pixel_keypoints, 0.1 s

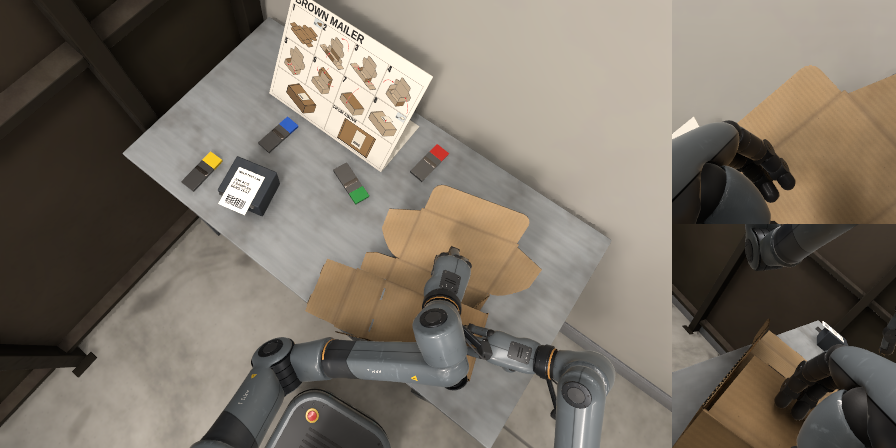R 314 284 886, -24 21 95, -90 -43 -13, 53, tips 17 13 124, 27 81 125, 6 82 125, -16 81 121. L 230 111 828, 6 13 99, -39 91 -10, 40, tips 17 -18 123, 26 -75 125, 6 -75 124, -13 -40 66. Base. Camera 1827, 1 -31 -95

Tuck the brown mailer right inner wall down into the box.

R674697503651698502626680503t500500500i500500500m500498500r500500500 L631543481611563486621527483t500499500i500500500m500500500r500500500 B500500500
